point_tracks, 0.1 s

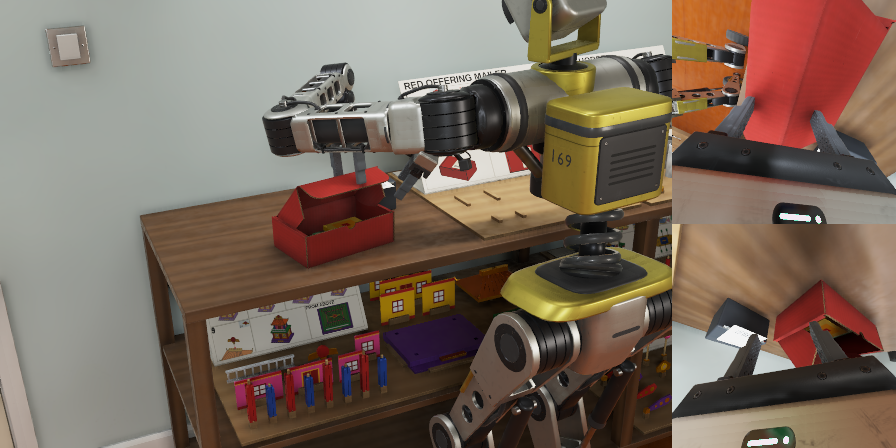R 149 -89 1757, -47 67 57, -18 57 -81, 69. L 29 -103 1675, 13 96 24, -53 -14 84, 79. Base. Camera 718, -4 -92 -38
0: (430.1, 144.8, 1.688)
1: (403.4, 173.4, 1.793)
2: (399.1, 194.1, 1.721)
10: (341.2, 119.7, 1.645)
11: (336.4, 173.2, 1.716)
12: (361.3, 177.3, 1.633)
base: (0.000, 0.000, 0.000)

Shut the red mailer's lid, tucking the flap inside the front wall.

0: (418.3, 139.8, 1.724)
1: (387.5, 175.4, 1.813)
2: (397.9, 195.4, 1.722)
10: (341.2, 120.0, 1.645)
11: (336.4, 173.5, 1.716)
12: (361.2, 177.7, 1.633)
